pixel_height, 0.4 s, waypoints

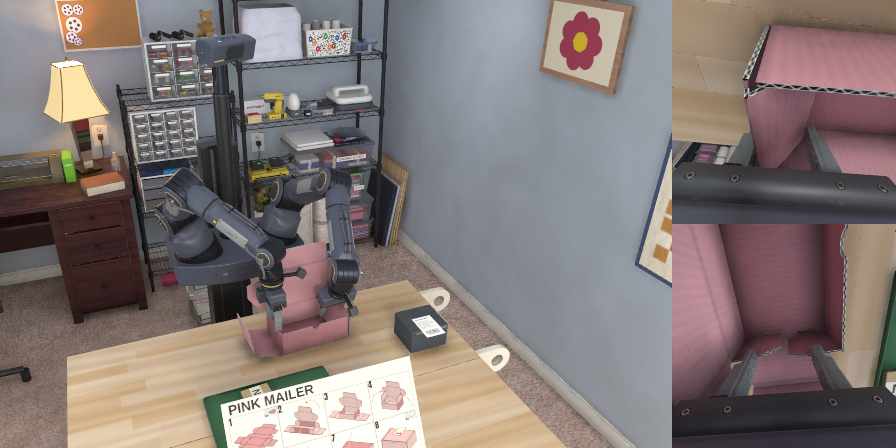R -173 1038 1402, 0 100 0, 40 0 -92, 63. L -10 1078 1508, -20 88 43, -91 0 -42, 48. Base. Camera 1120, 0 46 89, 100 -1 0

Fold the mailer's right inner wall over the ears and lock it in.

R273320075500500500501 L333309038500500500460 B500500500
